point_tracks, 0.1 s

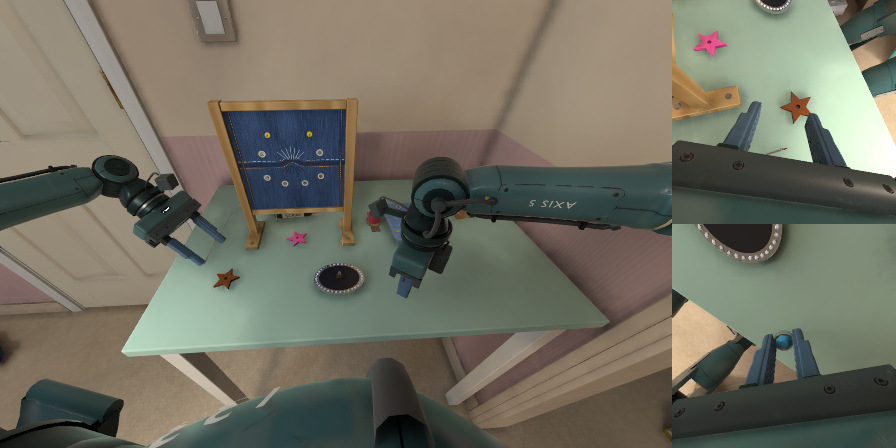R 130 112 431, 1 76 65, 54 -55 64, 21. L -270 53 498, 67 67 32, -36 67 -65, 53. Base. Camera 432, 0 -75 -66
0: (420.7, 236.8, 0.353)
1: (401.5, 291.6, 0.418)
2: (409.2, 275.8, 0.444)
10: (157.1, 208.8, 0.460)
11: (195.4, 261.0, 0.474)
12: (220.0, 235.7, 0.522)
base: (0.000, 0.000, 0.000)

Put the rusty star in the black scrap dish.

0: (420.6, 236.8, 0.352)
1: (403.5, 287.4, 0.424)
2: (407.3, 279.7, 0.437)
10: (159.6, 214.9, 0.464)
11: (190.1, 271.6, 0.466)
12: (222.6, 241.9, 0.525)
